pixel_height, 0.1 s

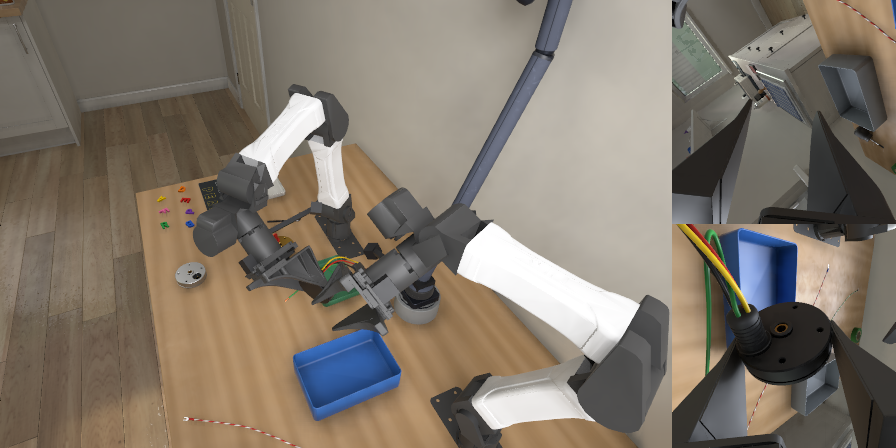R -42 613 546, 57 65 -50, 45 -76 -48, 72. L -13 552 429, -80 49 -36, 61 67 -43, 50. Camera 791, 0 65 76, 100 0 0

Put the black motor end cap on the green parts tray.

R320274159514504499493 L323330236490499488500
